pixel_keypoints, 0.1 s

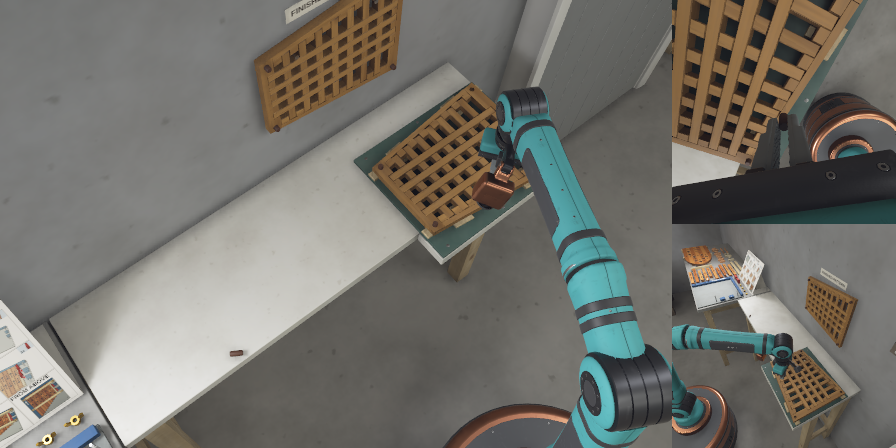R 361 -117 1514, 0 46 89, 96 24 -13, 11. Camera 1419, -1 -46 -89

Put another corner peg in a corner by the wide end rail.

R700354512682398511691402511
